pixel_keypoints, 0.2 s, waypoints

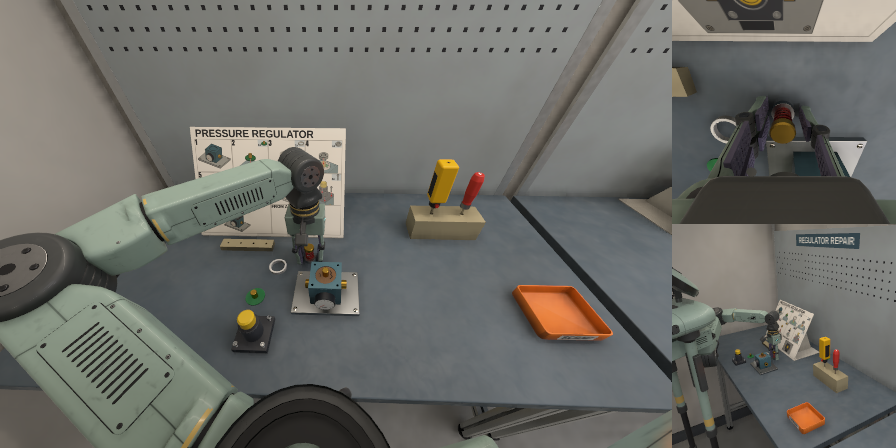R -68 79 602, 0 74 67, 100 2 -2, 40. Base. Camera 484, 0 -74 -67

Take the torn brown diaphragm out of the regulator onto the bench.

R469492499460543500486543499 B500500500
